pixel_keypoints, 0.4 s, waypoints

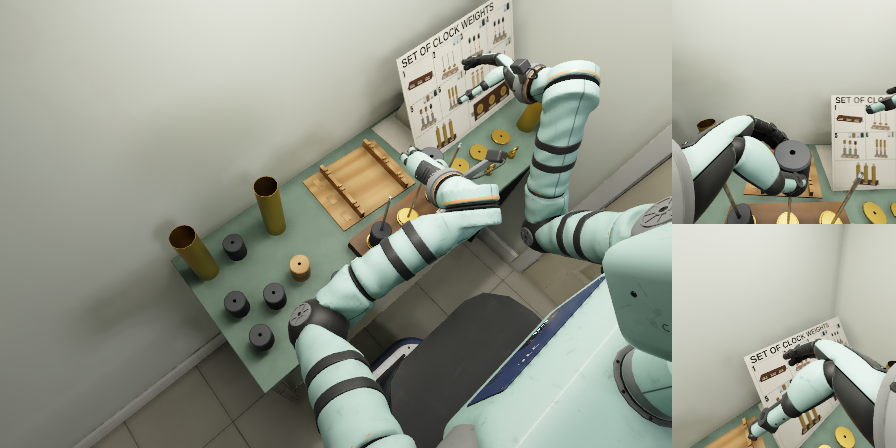R 253 -279 761, -76 11 65, 25 -86 45, 81, tips 12 -10 103, 20 89 104, 6 90 106. L 175 -118 734, 34 -22 91, 86 46 -22, 38, tips 12 -13 105, 20 -64 105, 4 -63 106. Base. Camera 866, 2 -46 -89

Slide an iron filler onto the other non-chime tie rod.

R693250499t501500501i500500500m500500500 L574449596593443585574430580t504467489i498517496m500517494 B500500500
